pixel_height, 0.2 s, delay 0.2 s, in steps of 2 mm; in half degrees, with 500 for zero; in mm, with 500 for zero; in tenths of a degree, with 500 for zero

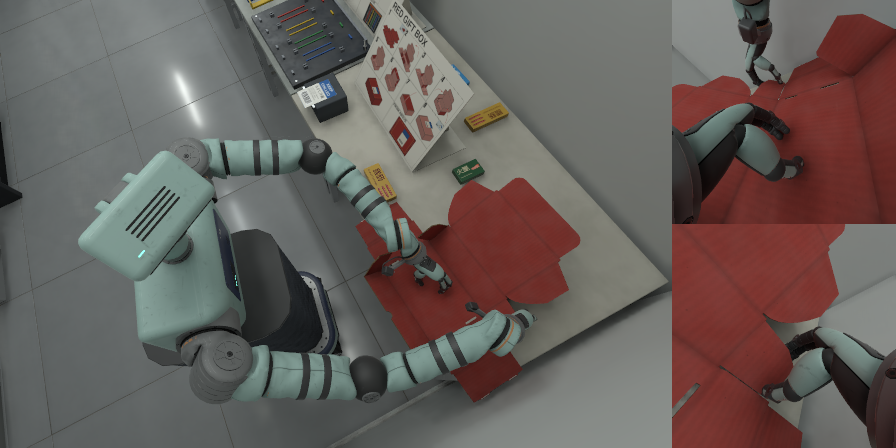R 335 984 118, 5 99 -10, 91 0 41, 44, tips 12 11 105, 18 67 105, 4 68 105. L 147 994 225, 3 96 -26, -92 13 37, 40, tips 14 -15 101, 18 -67 105, 3 -68 106. Base. Camera 1859, -10 92 39, 99 11 0

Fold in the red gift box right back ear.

R502330449511479502501t500500500i500500500m500500500 L430286428500500499505t496505503i500499500m500500500 B500500500
